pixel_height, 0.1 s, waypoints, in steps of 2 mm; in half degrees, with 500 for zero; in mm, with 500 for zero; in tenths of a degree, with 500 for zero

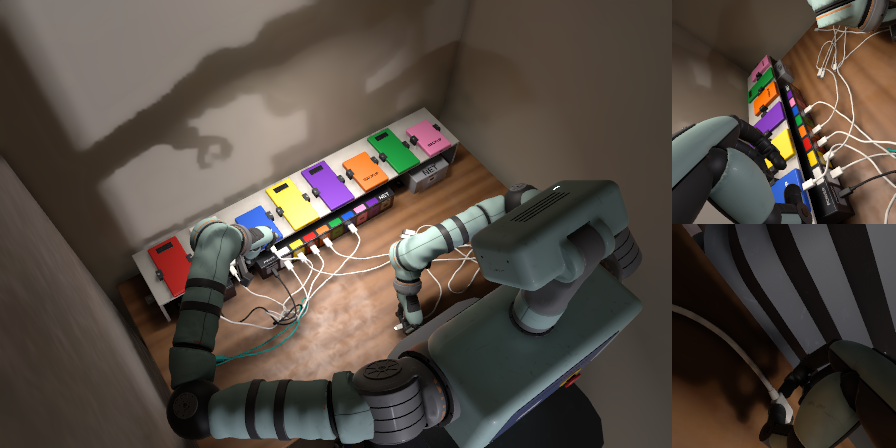R 192 1256 513, -27 96 -11, 37 0 -93, 2, tips 15 28 90, 16 49 91, 5 37 54. L -134 1031 585, -6 100 6, -66 0 -75, 9, tips 15 -24 90, 14 -55 92, 5 -36 62. Base. Camera 2074, 2 84 54, 100 -2 0

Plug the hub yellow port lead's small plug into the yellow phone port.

R401326409500500500498t500505498i501494497m500500500 L261253521500500500501t500500500i500500500m500500500 B500500500
